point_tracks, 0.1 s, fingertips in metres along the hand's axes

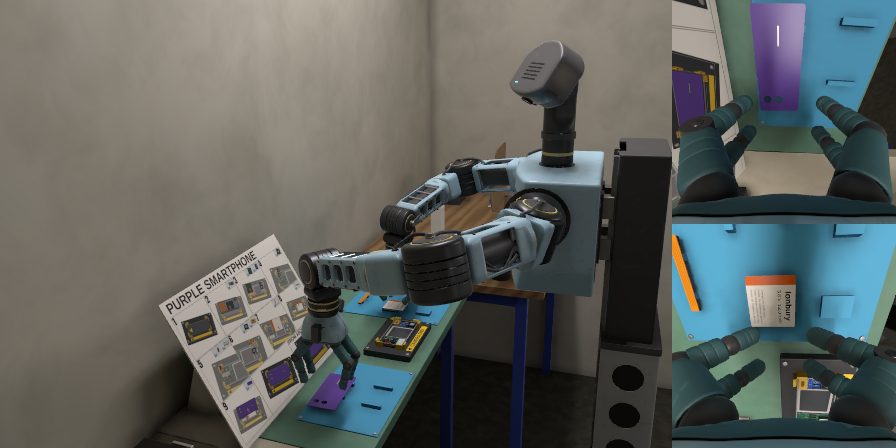R 155 194 1638, 3 92 40, 91 14 -38, 40, tips 19 -29 114, 19 27 113, -19 27 113, -19 -27 114. L -18 291 1245, 4 96 29, 93 7 -35, 63, tips 19 40 131, 19 -40 131, -19 -40 131, -19 40 131. Base. Camera 1512, -4 -96 -29
0: (396.4, 256.8, 1.590)
1: (384.8, 297.1, 1.649)
2: (407.1, 301.3, 1.627)
3 thumb: (0.019, -0.029, 0.114)
4 index: (0.019, 0.027, 0.113)
5 middle: (-0.019, 0.027, 0.113)
6 ring: (-0.019, -0.027, 0.114)
10: (323.1, 317.1, 1.210)
11: (346.1, 377.1, 1.231)
12: (306.0, 370.6, 1.260)
13 thumb: (0.019, 0.040, 0.131)
14 index: (0.019, -0.040, 0.131)
15 middle: (-0.019, -0.040, 0.131)
16 ring: (-0.019, 0.040, 0.131)
base: (0.000, 0.000, 0.000)

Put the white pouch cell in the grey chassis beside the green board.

0: (394.6, 254.5, 1.640)
1: (382.9, 296.0, 1.689)
2: (407.2, 299.5, 1.663)
3 thumb: (0.019, -0.032, 0.115)
4 index: (0.019, 0.032, 0.115)
5 middle: (-0.019, 0.032, 0.115)
6 ring: (-0.019, -0.032, 0.115)
10: (323.1, 317.1, 1.210)
11: (346.2, 377.2, 1.231)
12: (305.8, 370.6, 1.260)
14 index: (0.019, -0.039, 0.131)
15 middle: (-0.019, -0.039, 0.131)
16 ring: (-0.019, 0.039, 0.131)
